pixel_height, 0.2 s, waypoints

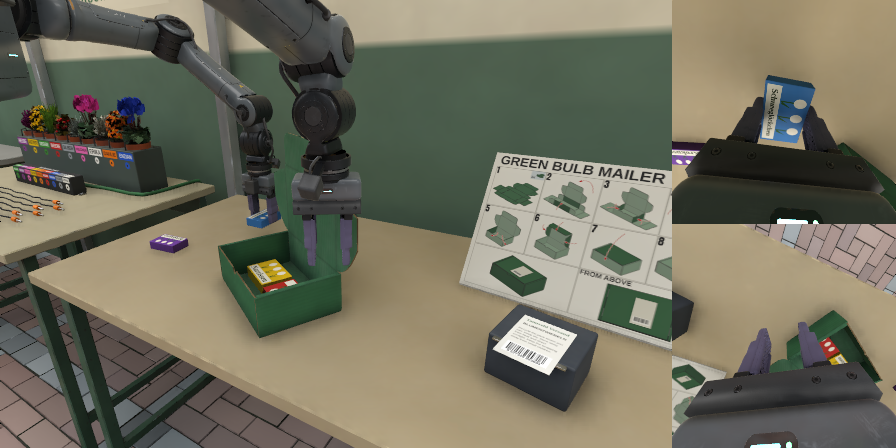R -17 269 557, 0 100 0, -100 0 1, 40. L -211 394 1070, 0 100 0, 85 0 -52, 54. Base. Camera 458, -1 37 93, 100 3 0

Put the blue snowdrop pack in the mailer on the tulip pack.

R328253189 L262201105500500500497 B500500500
